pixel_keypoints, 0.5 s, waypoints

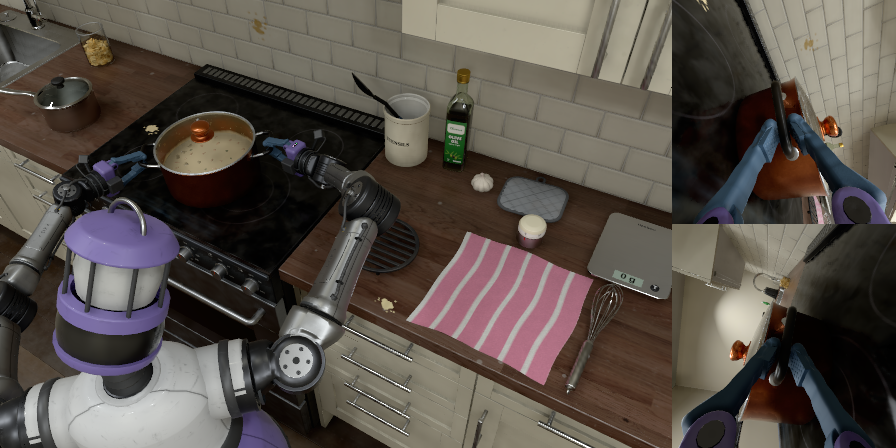R -173 -205 1546, -75 -37 55, 20 68 71, 11. L -517 -168 1544, 65 -51 56, 6 -70 -71, 11. Camera 1056, -7 -69 -72

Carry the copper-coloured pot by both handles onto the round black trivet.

R473386464439360468441369463 L266416467305379470307389465
